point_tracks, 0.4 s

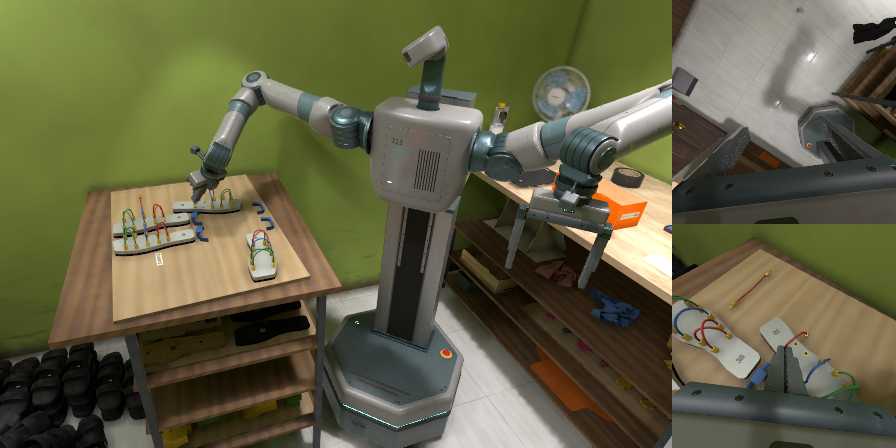R -516 -96 1608, -51 48 72, 62 -37 69, 2. L 427 95 891, -4 86 51, -91 -25 34, 128. Base. Camera 833, 4 -86 -51
0: (204.5, 178.9, 1.522)
1: (192.4, 198.0, 1.600)
2: (197.5, 196.0, 1.616)
10: (562.5, 218.7, 0.830)
11: (506.6, 259.6, 0.917)
12: (584.3, 280.3, 0.866)
base: (0.000, 0.000, 0.000)

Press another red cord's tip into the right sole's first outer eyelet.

0: (204.8, 182.9, 1.531)
1: (193.1, 201.9, 1.610)
2: (197.7, 200.1, 1.623)
10: (562.4, 218.7, 0.831)
11: (506.6, 259.6, 0.917)
12: (584.3, 280.2, 0.866)
